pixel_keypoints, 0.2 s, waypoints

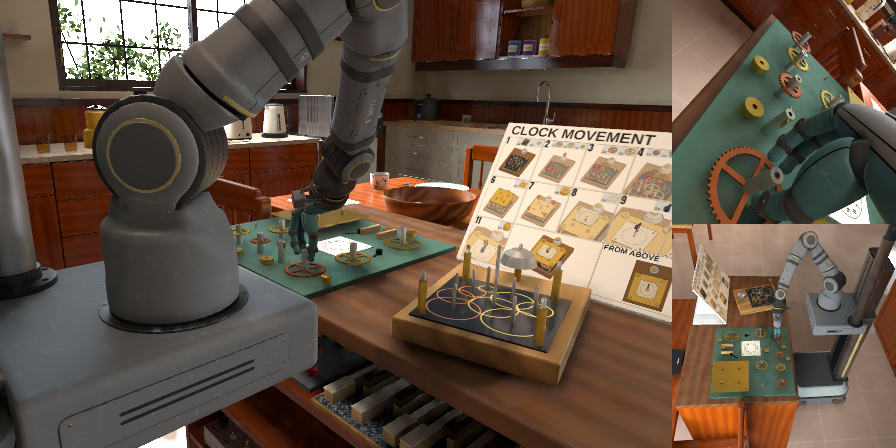R -54 48 873, -4 95 30, -50 -27 82, 26, tips 13 19 105, 20 58 106, 5 58 106. Base. Camera 323, 1 -97 -26

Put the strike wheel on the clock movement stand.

R470441501474545504464535498t500505499i499495499m500496498 B500500500
